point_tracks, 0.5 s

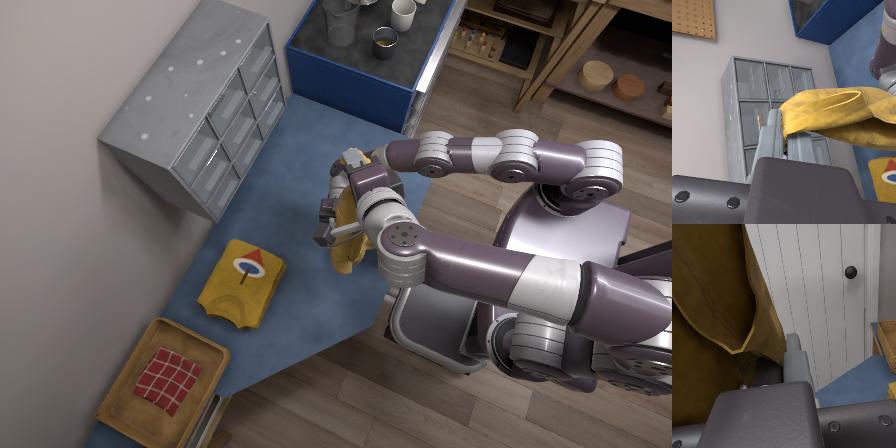R -7 57 938, -14 90 -42, -99 -13 4, 6. L 27 -106 619, -25 -64 72, 22 69 69, 7. Base. Camera 1957, 0 -33 -94
0: (338.5, 204.0, 0.988)
1: (337.4, 246.4, 0.937)
2: (327.0, 245.0, 0.938)
10: (375.3, 202.8, 0.532)
11: (352.8, 165.8, 0.628)
12: (349.7, 152.7, 0.610)
base: (0.000, 0.000, 0.000)

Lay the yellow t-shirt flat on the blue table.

0: (343.8, 195.3, 0.990)
1: (338.2, 237.2, 0.943)
2: (328.4, 234.7, 0.943)
10: (378.4, 200.9, 0.529)
11: (347.8, 170.1, 0.627)
12: (343.3, 158.5, 0.611)
